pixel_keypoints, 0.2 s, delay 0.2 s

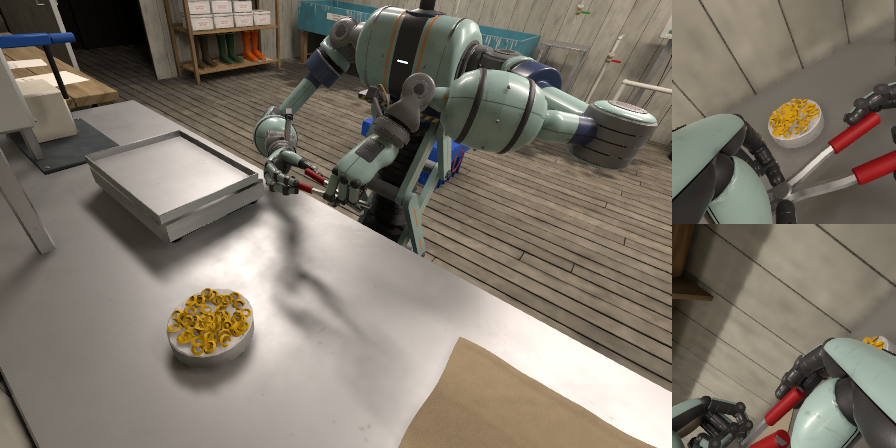R -61 -88 679, 75 44 -49, -66 41 -64, 49, tips 15 16 124, 24 81 126, 6 81 125, -10 43 56. L 14 -40 634, -19 69 69, 67 -43 61, 6, tips 18 -32 106, 18 -62 108, 6 -45 63, -10 -43 56. Camera 532, 8 -79 -61

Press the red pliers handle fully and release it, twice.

R430402500482423503455441498t500497500i499502500m501499500r500499502 L522385499510463496503470502t500491496i502511494m500500500r500500500
